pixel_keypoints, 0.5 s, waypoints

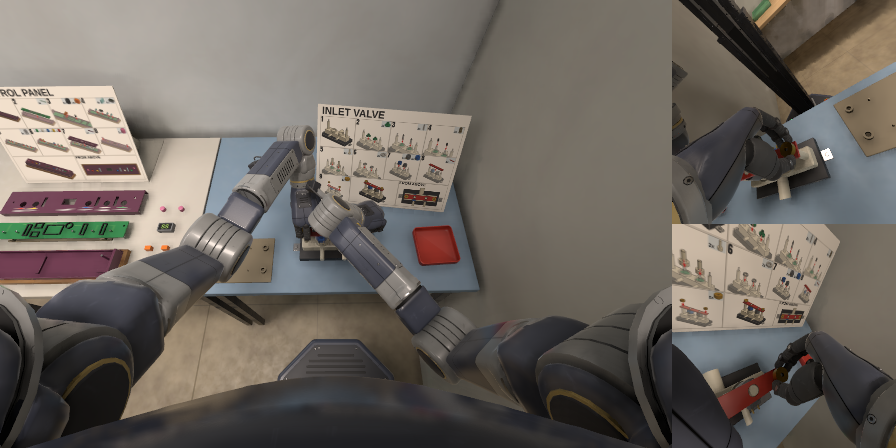R 70 8 776, 0 47 88, 78 -55 29, 17, tips 15 28 124, 24 59 126, 6 62 125, -10 40 66, -22 39 59. L -86 12 774, 0 47 88, -14 -87 46, 16, tips 15 -30 124, 24 -62 125, 6 -61 125, -10 -40 63, -21 -39 57. Base. Head 0 62. Camera 817, 0 -47 -88

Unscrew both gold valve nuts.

R529469500525509500524500499t501521493i498490495m499490495r500500494l501501495 L462471498464503490471508506t502480493i499510497m499510496r500500496l500499497 B500500500 E499500
